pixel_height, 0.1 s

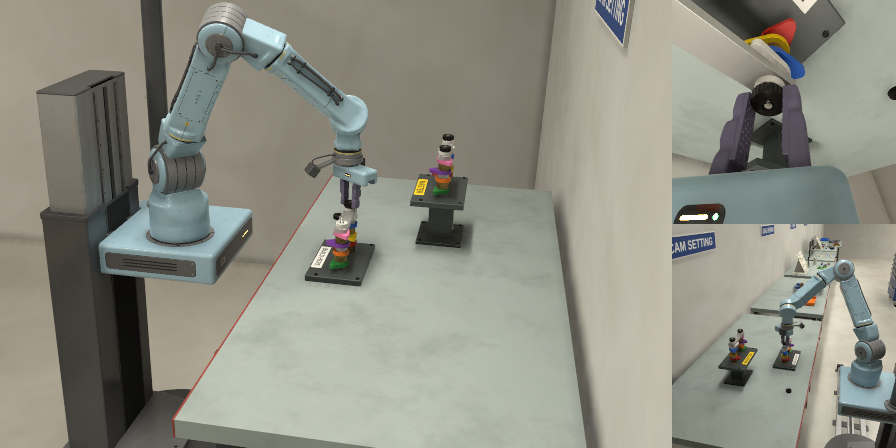R 37 644 1771, 0 100 0, -69 0 73, 24. Base. Camera 783, 1 37 93, 100 -2 0

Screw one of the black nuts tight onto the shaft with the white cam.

R348198139500556500490 B500500500
